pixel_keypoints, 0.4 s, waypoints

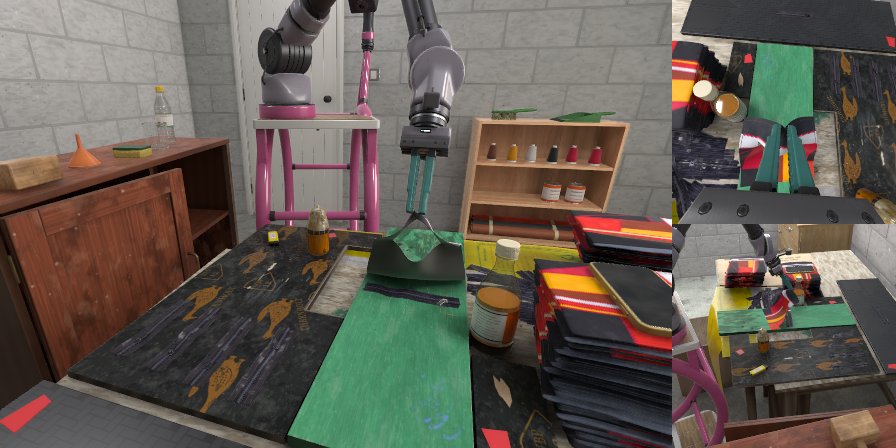R 136 -30 600, -17 97 -14, -95 -12 30, 9. Camera 381, 0 -94 -35

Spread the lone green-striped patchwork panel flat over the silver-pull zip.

R581442450578550445563547444
